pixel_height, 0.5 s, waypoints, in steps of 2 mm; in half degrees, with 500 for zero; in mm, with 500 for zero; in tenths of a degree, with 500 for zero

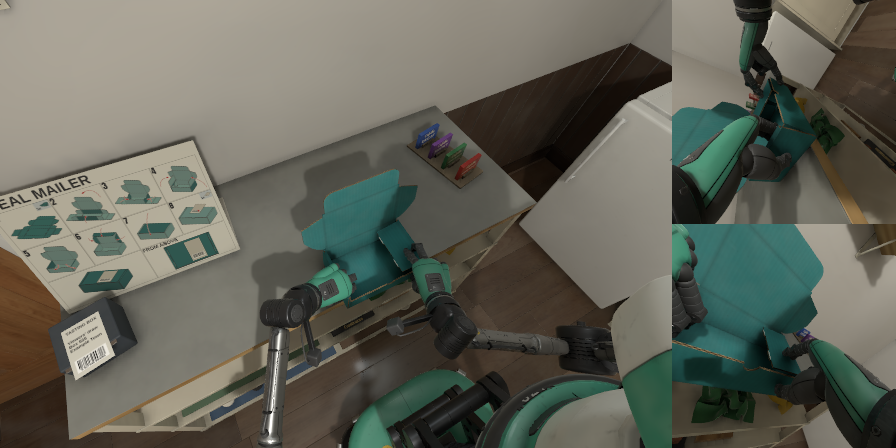R 186 727 315, -2 91 42, -6 -43 90, 53, tips 13 38 125, 25 104 125, 6 108 125, -10 40 66, -21 39 60. L 1 742 287, -3 90 44, -92 15 -37, 4, tips 16 -48 122, 23 -67 125, 7 -66 125, -11 -43 56, -22 -42 51. Base. Camera 1578, 0 85 53, 100 0 0

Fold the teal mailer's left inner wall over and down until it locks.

R419269435478487497501t500499500i500501500m500501500r500500500l500500499 L335286418479495505496t501488495i499507498m499512495r500500500l500500500 B500500500
